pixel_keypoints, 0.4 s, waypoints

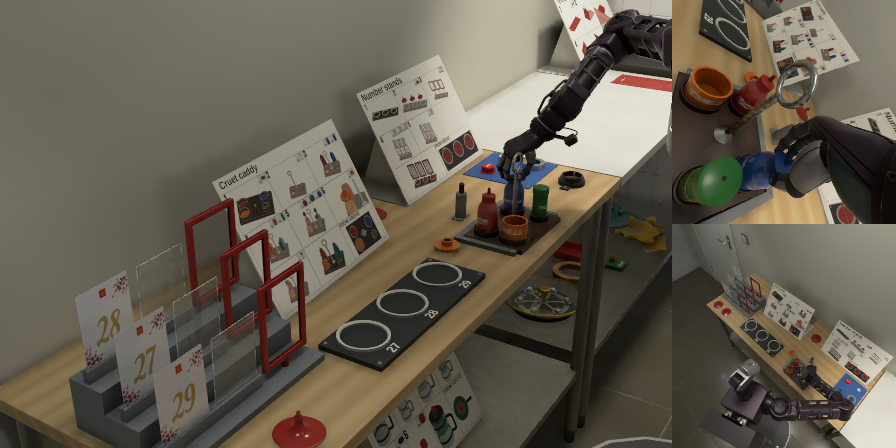R 420 -108 2130, -1 82 58, -99 8 -14, 20, tips 11 22 104, 20 54 105, 3 56 105, -9 36 47, -18 35 43. Base. Camera 926, -2 -90 -43

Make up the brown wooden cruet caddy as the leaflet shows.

R684358499683425499672426500t505533486i497484494m501482492r500500500l500500500 B500500500
